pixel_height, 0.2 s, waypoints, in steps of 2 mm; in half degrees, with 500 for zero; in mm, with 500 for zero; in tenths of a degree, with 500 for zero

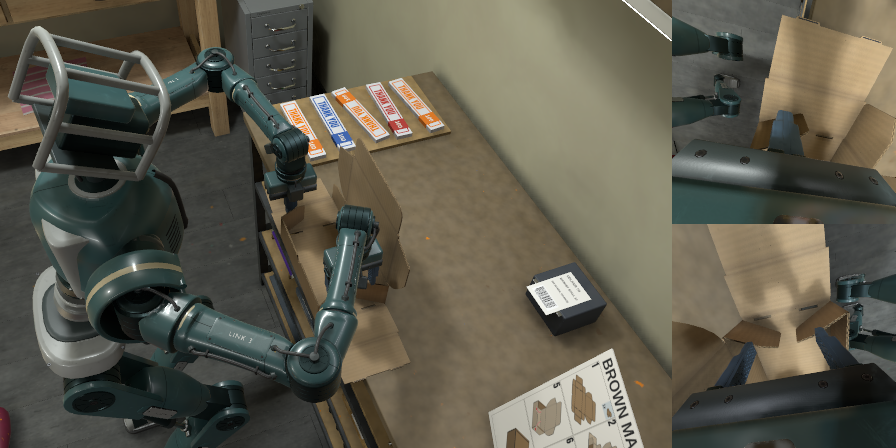R 85 1140 788, 2 100 2, -93 3 -36, 83. L -53 1172 1021, -1 100 1, 93 1 36, 0. Base. Camera 2039, 4 77 64, 100 -5 0

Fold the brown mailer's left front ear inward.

R349289441499500502501 L301217433500500500501
